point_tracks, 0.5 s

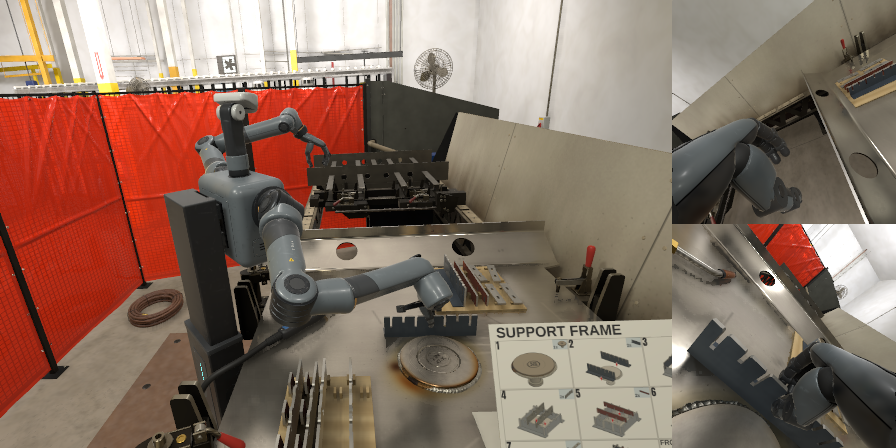R 275 278 1094, 25 84 48, 4 -50 86, 13, tips 17 32 123, 25 62 125, 6 62 125, -13 41 64. L -77 -259 1598, 6 94 33, -96 14 -24, 45, tips 17 -16 123, 26 -78 125, 6 -77 125, -15 -78 121. Base. Camera 714, -5 -94 -34
0: (423.0, 286.9, 1.036)
1: (429.8, 322.2, 1.079)
2: (427.7, 313.9, 1.108)
3: (0.017, 0.032, 0.123)
4: (0.025, 0.062, 0.125)
5: (0.006, 0.062, 0.125)
6: (-0.013, 0.041, 0.064)
10: (314.9, 133.9, 1.558)
11: (309.6, 163.3, 1.590)
12: (324.3, 161.7, 1.606)
13: (0.017, -0.016, 0.123)
14: (0.026, -0.078, 0.125)
15: (0.006, -0.077, 0.125)
16: (-0.015, -0.078, 0.121)
base: (0.000, 0.000, 0.000)

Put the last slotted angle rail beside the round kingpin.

0: (423.7, 271.8, 1.019)
1: (430.6, 308.2, 1.062)
2: (428.5, 300.1, 1.091)
4: (0.025, 0.061, 0.125)
5: (0.006, 0.061, 0.125)
6: (-0.013, 0.040, 0.067)
14: (0.027, -0.078, 0.125)
16: (-0.015, -0.078, 0.120)
